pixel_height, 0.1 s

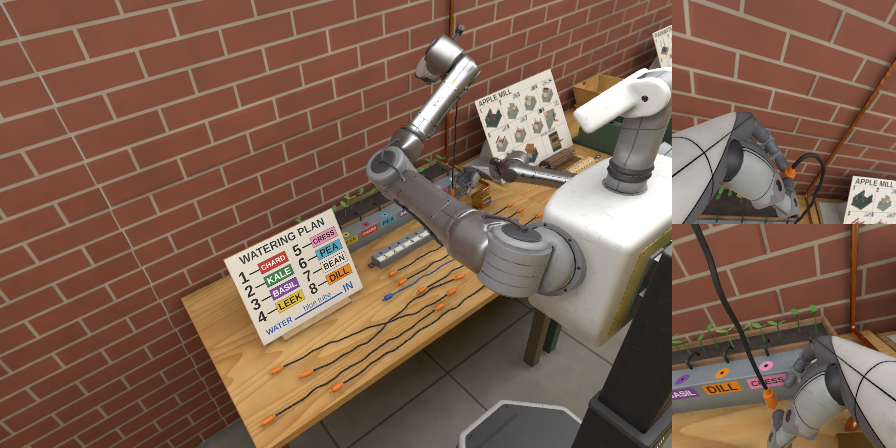R 351 928 1369, -70 68 -23, -31 0 95, 18, tips 16 27 123, 17 75 124, 7 47 80, -11 44 71. L 274 464 1314, 55 65 52, 72 -5 -70, 3, tips 17 -36 122, 20 -61 123, 7 -49 68, -11 -47 60. Base. Camera 1003, -7 60 80, 99 12 0

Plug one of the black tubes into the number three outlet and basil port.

R453192072500500500499t500500500i500500500m500500500r500500500 L442076538500500500497t501490496i501509495m500500499r500500500 B500500500
